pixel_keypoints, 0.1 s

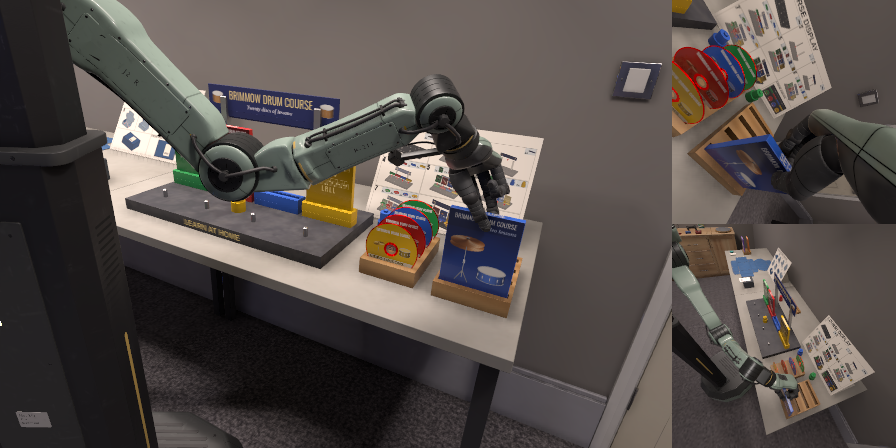R 280 -10 793, 37 91 17, 47 -34 81, 11, tips 19 38 149, 31 69 150, 8 68 151, -14 48 80. Base. Camera 485, 4 -91 -41

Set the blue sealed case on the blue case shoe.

R627401500647494506648489494t502522494i498490497m499495496r500500496 B500500500
